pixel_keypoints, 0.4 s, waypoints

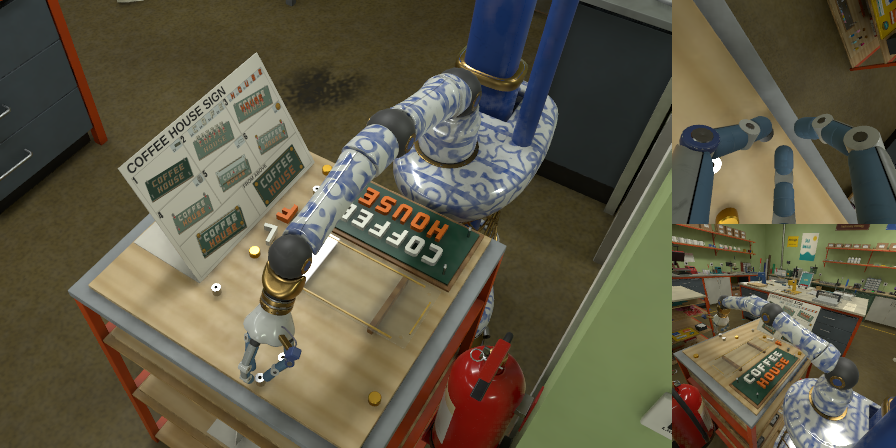R -147 272 1240, -28 87 42, -96 -25 -13, 23, tips 0 -21 145, 17 10 144, -16 9 144. Base. Camera 1209, 1 -62 -79

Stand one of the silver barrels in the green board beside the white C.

R435640500435724501404714499t500495501i507504502m493505502 B500500500
